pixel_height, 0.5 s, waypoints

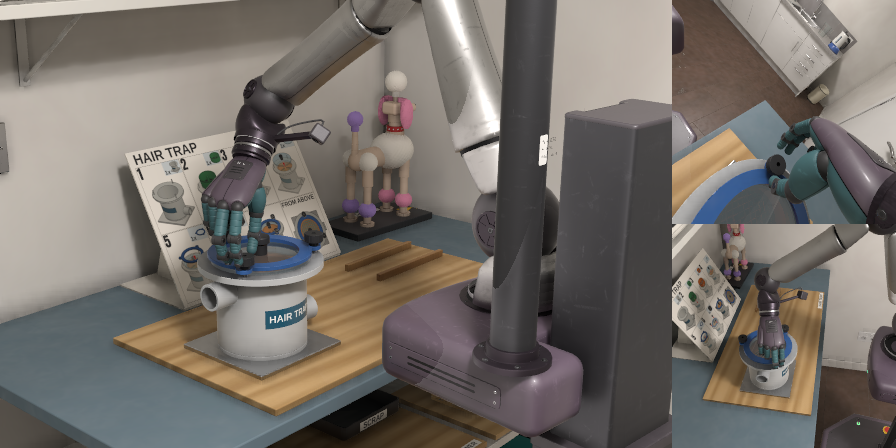R -137 481 1429, 0 100 0, -43 0 -90, 40, tips 14 19 124, 24 74 125, 7 74 125, -10 40 66, -21 39 60. Base. Camera 685, 0 29 96, 100 0 0

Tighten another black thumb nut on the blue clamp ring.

R242255196500499500501t500500500i500500500r500500500l500500500
